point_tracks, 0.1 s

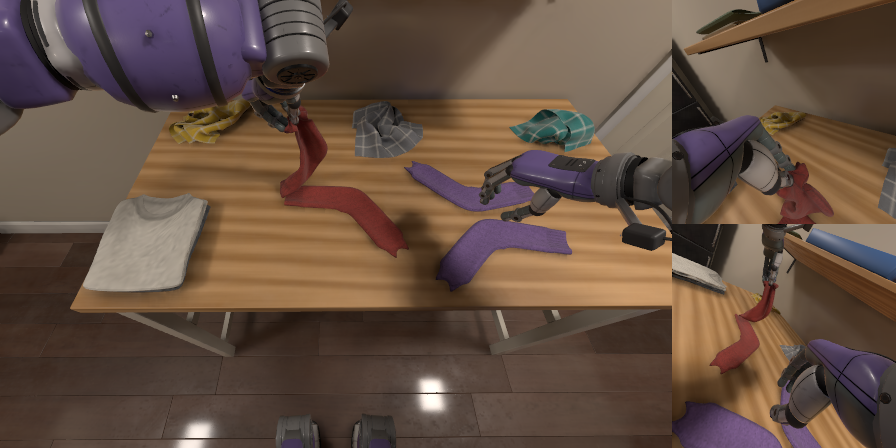R 274 -31 466, -11 42 90, -63 -73 26, 26, tips 15 26 124, 21 67 125, 4 68 125, -12 68 122. L -83 -194 490, 20 27 94, 82 49 -31, 0, tips 13 -37 124, 22 -49 125, 2 -48 125, -12 -47 122. Base. Head 0 57. Camera 1308, 0 -54 -84
0: (556.6, 160.5, 0.358)
1: (508.2, 214.6, 0.460)
2: (486.8, 195.0, 0.472)
3: (0.015, 0.026, 0.124)
4: (0.021, 0.067, 0.125)
5: (0.004, 0.068, 0.125)
6: (-0.012, 0.068, 0.122)
10: (257.2, 57.2, 0.377)
11: (292.8, 116.0, 0.487)
12: (284.2, 111.9, 0.493)
13: (0.013, -0.037, 0.124)
14: (0.022, -0.049, 0.125)
15: (0.002, -0.048, 0.125)
16: (-0.012, -0.047, 0.122)
base: (0.000, 0.000, 0.000)
head: (-0.001, 0.999)

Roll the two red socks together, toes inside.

0: (556.4, 160.6, 0.358)
1: (508.1, 214.7, 0.460)
2: (486.7, 195.1, 0.473)
3: (0.015, 0.026, 0.125)
10: (265.1, 67.1, 0.382)
11: (298.2, 123.4, 0.491)
12: (289.6, 119.2, 0.498)
13: (0.020, -0.073, 0.106)
14: (0.018, -0.027, 0.114)
15: (0.006, -0.037, 0.119)
16: (-0.012, -0.048, 0.122)
